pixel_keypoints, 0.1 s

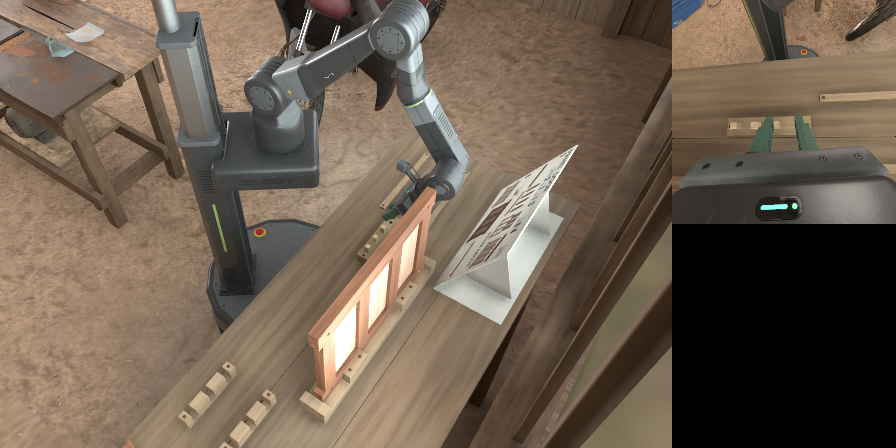R 146 -32 1570, -51 32 80, 52 -62 58, 30. Base. Camera 2072, -1 -63 -77

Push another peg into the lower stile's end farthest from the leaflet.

R579470494545492496554475494 B500500500
